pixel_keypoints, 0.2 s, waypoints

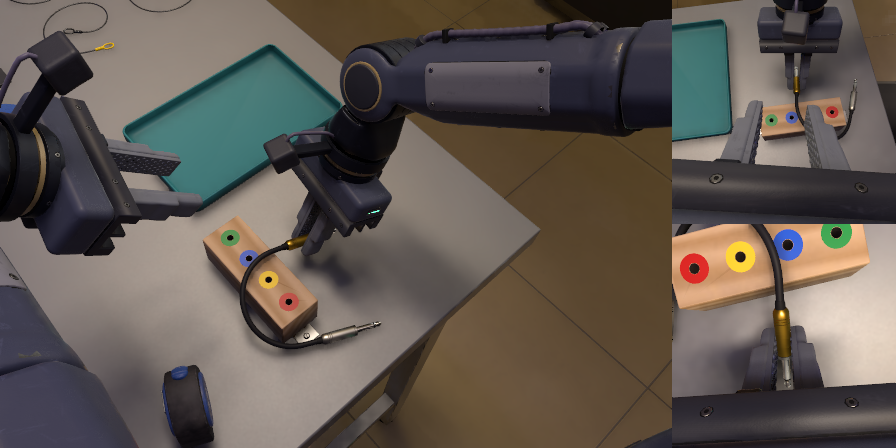R -32 16 701, -36 65 67, -55 -73 41, 11. L -136 -33 515, 55 2 84, 50 79 -35, 34. Camera 1499, 4 -51 -86

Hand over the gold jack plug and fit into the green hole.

R513387471475516476466495470 L202419500352476501326402501
